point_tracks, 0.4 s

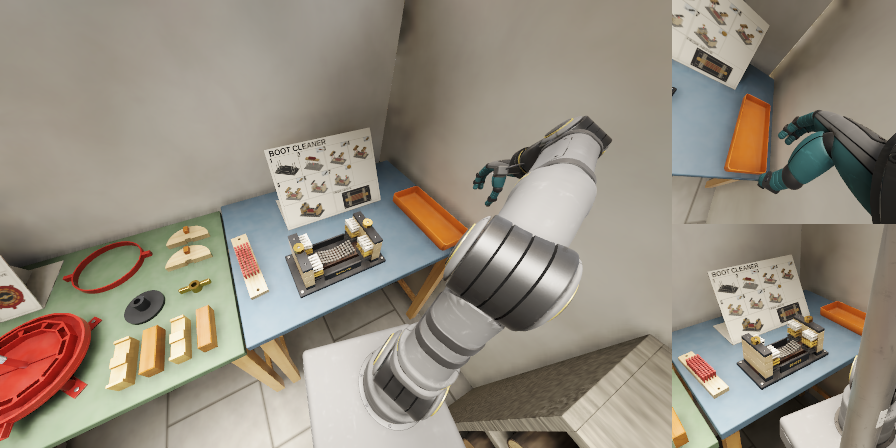R 376 -78 570, -1 69 73, 7 -72 69, 53, tips 13 6 105, 20 71 105, 5 73 105. Base. Camera 658, 0 -68 -74
0: (509.6, 148.5, 0.483)
1: (488.3, 201.8, 0.545)
2: (477.4, 183.6, 0.596)
3: (0.013, 0.006, 0.105)
4: (0.020, 0.071, 0.105)
5: (0.005, 0.073, 0.105)
base: (0.000, 0.000, 0.000)

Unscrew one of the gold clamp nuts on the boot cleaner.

0: (461.9, 147.9, 0.552)
1: (438.5, 191.7, 0.624)
2: (449.0, 182.3, 0.655)
3: (0.013, 0.009, 0.105)
4: (0.020, 0.068, 0.105)
5: (0.005, 0.069, 0.105)
